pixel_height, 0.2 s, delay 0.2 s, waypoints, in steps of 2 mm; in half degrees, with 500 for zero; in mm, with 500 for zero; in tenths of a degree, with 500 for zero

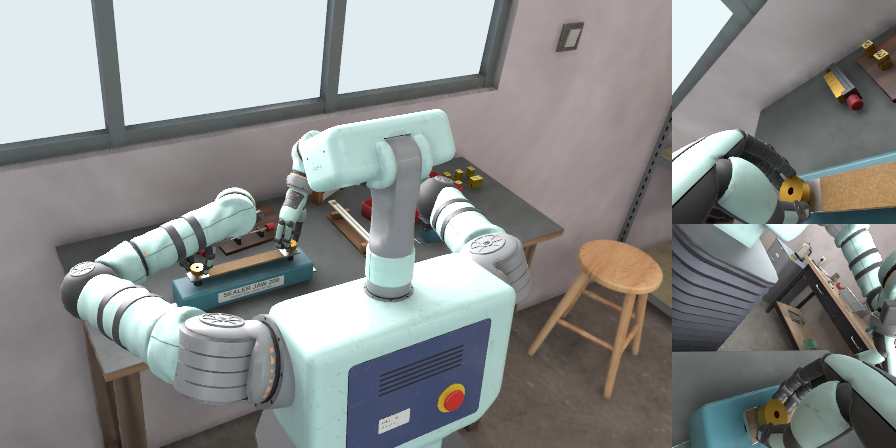R -22 843 1171, 0 100 0, -46 0 -89, 22, tips 14 22 105, 18 57 106, 3 56 105. L -205 844 1065, 0 100 0, 89 0 -46, 22, tips 13 -21 105, 18 -57 106, 3 -56 105. Base. Camera 1787, 5 56 83, 100 -9 0

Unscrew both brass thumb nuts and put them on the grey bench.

R290241472500504500506t500497500i500504500m500503500 L197266471500503500507t500504500i500496500m500497500 B500500500
